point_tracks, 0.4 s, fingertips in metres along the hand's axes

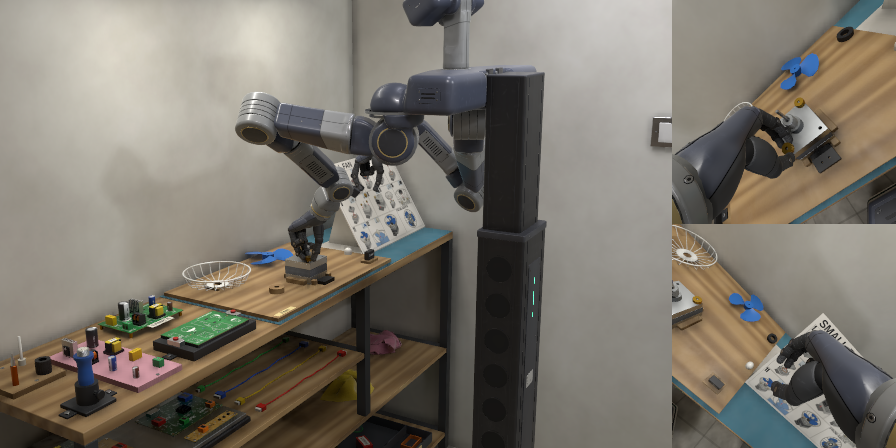R 95 -110 2211, 2 97 25, -94 -7 34, 29, tips 15 25 124, 24 69 125, 6 69 125, -10 41 66, -21 39 59. L -71 84 1982, 2 97 24, 78 14 -61, 13, tips 15 -33 124, 24 -61 125, 6 -61 124, -10 -43 56, -22 -42 51. Base. Camera 1476, -2 -97 -24
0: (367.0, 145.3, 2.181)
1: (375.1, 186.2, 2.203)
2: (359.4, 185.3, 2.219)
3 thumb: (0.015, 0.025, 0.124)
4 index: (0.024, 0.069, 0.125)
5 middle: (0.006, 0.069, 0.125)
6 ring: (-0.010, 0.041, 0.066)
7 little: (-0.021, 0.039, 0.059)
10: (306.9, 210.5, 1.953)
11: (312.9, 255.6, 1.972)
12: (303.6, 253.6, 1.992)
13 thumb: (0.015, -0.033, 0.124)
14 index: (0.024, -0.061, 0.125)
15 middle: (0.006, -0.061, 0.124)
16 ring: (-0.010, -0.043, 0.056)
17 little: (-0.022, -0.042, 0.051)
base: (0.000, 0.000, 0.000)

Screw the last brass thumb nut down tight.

0: (367.0, 145.3, 2.181)
1: (375.1, 186.2, 2.203)
2: (359.3, 185.3, 2.219)
4 index: (0.024, 0.068, 0.126)
6 ring: (-0.010, 0.041, 0.065)
7 little: (-0.022, 0.039, 0.060)
10: (306.6, 210.5, 1.953)
11: (315.1, 254.6, 1.980)
12: (301.0, 254.4, 1.985)
13 thumb: (0.015, -0.031, 0.124)
14 index: (0.024, -0.064, 0.125)
15 middle: (0.006, -0.064, 0.125)
16 ring: (-0.010, -0.042, 0.056)
17 little: (-0.022, -0.041, 0.052)
